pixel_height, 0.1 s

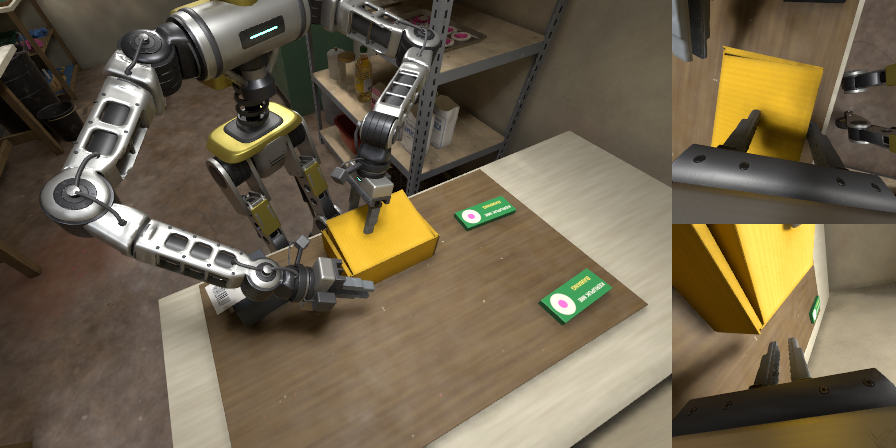R 19 563 297, 87 48 13, 47 -88 11, 14. L 19 539 465, -19 96 -21, -43 11 90, 65. Base. Camera 662, -5 77 64, 100 7 0

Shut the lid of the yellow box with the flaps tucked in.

R359291105500500500500 L360220114514500506499 B500500500
